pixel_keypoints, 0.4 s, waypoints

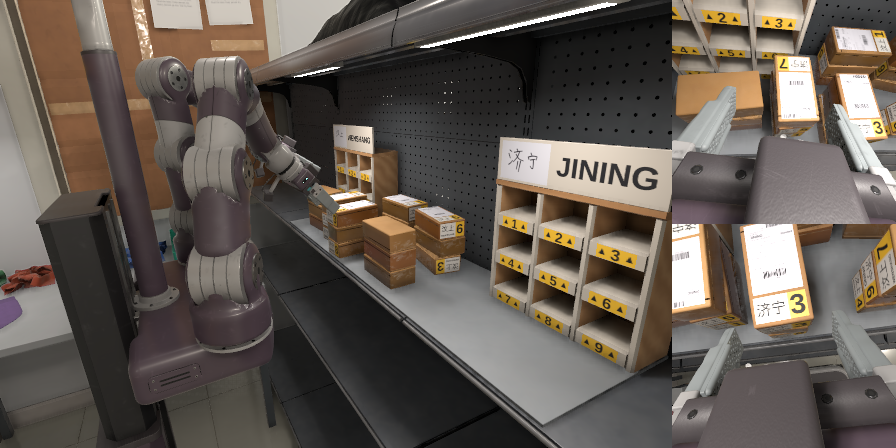R -29 -55 1034, 63 60 50, 44 25 -86, 94. L -76 -171 1161, 83 42 38, 28 29 -92, 94. Base. Camera 423, -6 -95 -31

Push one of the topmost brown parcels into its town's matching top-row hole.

R459425502 L440386500 B500500500
